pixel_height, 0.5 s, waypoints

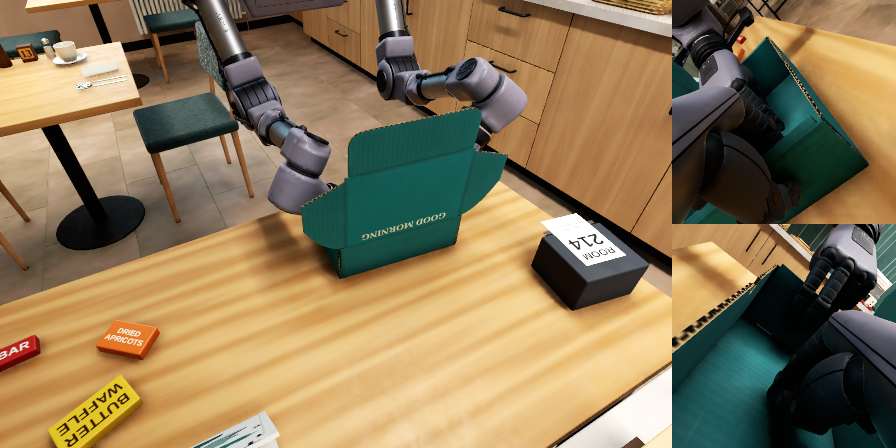R 63 552 610, 31 95 7, 90 -32 31, 0, tips 15 49 122, 21 53 126, 5 45 122, -12 43 56, -28 40 51. L 174 516 668, -6 99 -14, 94 11 33, 11, tips 14 -36 122, 22 -62 124, 5 -62 124, -12 -44 57, -28 -40 52. Base. Camera 567, -3 66 75, 100 4 0

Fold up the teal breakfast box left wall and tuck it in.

R377233002500500501500t504525486i498479491m500489493r500500500l500500500 L428199042476496494489t505468484i499516493m500517492r500502500l500500500 B500500500
